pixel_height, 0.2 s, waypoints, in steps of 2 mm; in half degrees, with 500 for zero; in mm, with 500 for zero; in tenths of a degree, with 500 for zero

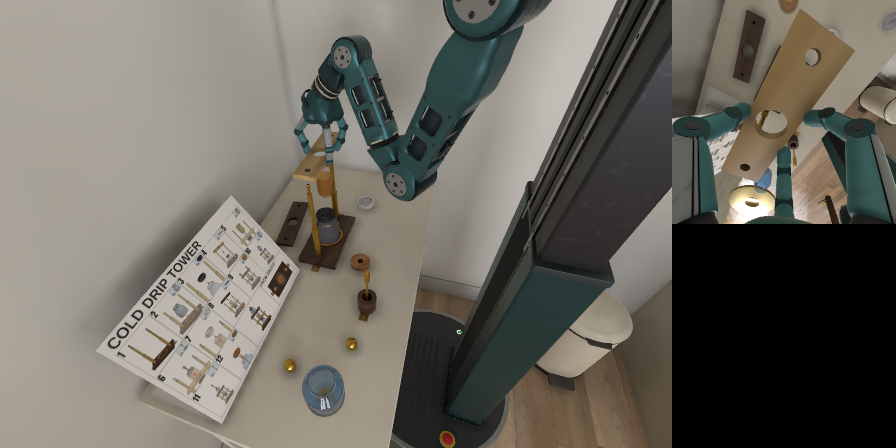R -54 424 698, -2 100 3, 95 3 -32, 63, tips 0 -51 152, 30 17 151, -30 17 150. Base. Camera 1474, -5 70 71, 100 7 0

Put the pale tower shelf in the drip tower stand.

R323156519498499499485t500523496i488492495m512492495 B500500500
